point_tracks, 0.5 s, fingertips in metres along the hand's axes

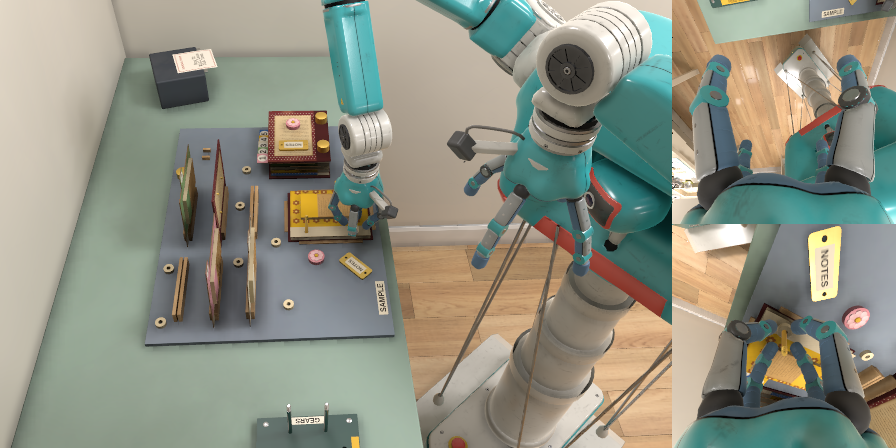R 36 -4 1116, -5 66 75, -98 -18 10, 26, tips 0 -19 124, 19 0 123, 0 20 123, -19 0 123. L 204 1 654, -3 66 75, -66 -58 48, 126, tips 0 73 123, 73 0 123, 0 -73 123, -73 0 123. Base. Camera 883, 3 -66 -75
0: (359.4, 173.9, 1.027)
1: (366.6, 223.0, 1.114)
2: (342.4, 218.5, 1.119)
3 thumb: (0.000, -0.019, 0.124)
4 index: (0.019, 0.000, 0.123)
5 middle: (0.000, 0.020, 0.123)
6 ring: (-0.019, 0.000, 0.123)
10: (556.8, 139.6, 0.564)
11: (471.1, 186.6, 0.689)
12: (580.1, 265.0, 0.620)
13 thumb: (0.000, 0.073, 0.123)
14 index: (0.073, 0.000, 0.123)
15 middle: (0.000, -0.073, 0.123)
16 ring: (-0.073, 0.000, 0.123)
base: (0.000, 0.000, 0.000)

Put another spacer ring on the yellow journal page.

0: (360.3, 168.7, 1.018)
1: (368.4, 218.7, 1.105)
2: (342.2, 213.9, 1.110)
3 thumb: (0.000, -0.021, 0.123)
4 index: (0.021, 0.000, 0.123)
5 middle: (0.000, 0.021, 0.123)
6 ring: (-0.020, 0.000, 0.123)
10: (557.0, 139.3, 0.564)
11: (471.2, 186.4, 0.690)
12: (580.3, 264.7, 0.620)
